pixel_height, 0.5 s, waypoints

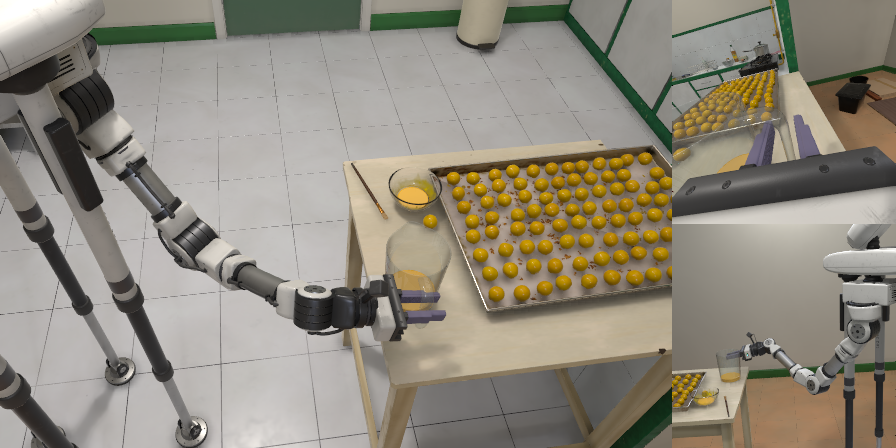R 199 852 568, 97 18 15, 15 0 -99, 28. Camera 948, 2 75 67, 100 -2 0

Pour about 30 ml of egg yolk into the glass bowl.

R434305096500500500472
